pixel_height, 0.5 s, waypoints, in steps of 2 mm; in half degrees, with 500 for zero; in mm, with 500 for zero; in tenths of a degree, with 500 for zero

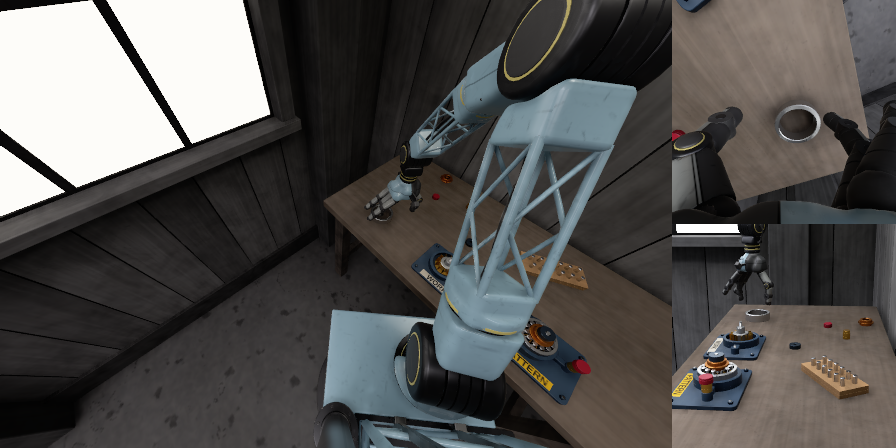R 254 721 591, 0 100 0, -99 0 -17, 113, tips 0 -70 176, 30 124 157, 0 66 178, -30 121 161. Base. Camera 1689, 0 81 58, 100 0 0

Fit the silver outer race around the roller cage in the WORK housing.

R383206464501500500501t500500500i500501500m500501500r500505496 B500500500
